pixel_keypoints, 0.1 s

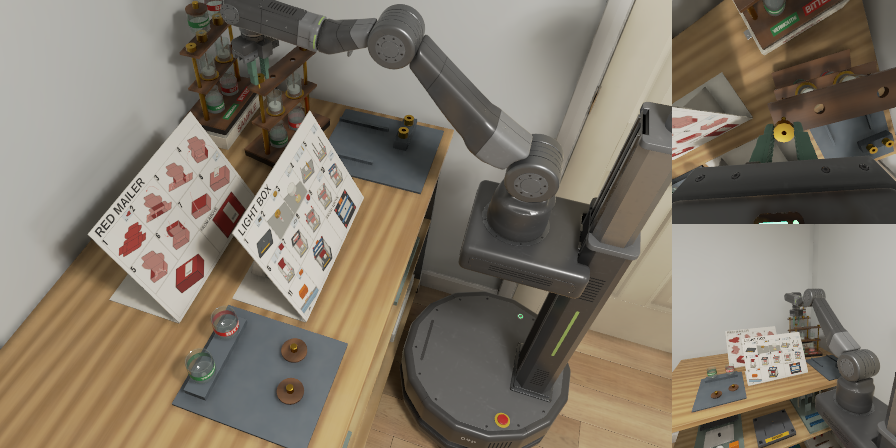R -195 -377 1473, 0 65 76, 69 -55 47, 25. Base. Camera 1165, 0 -65 -76

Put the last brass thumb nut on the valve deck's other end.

R417217503420283507425277499
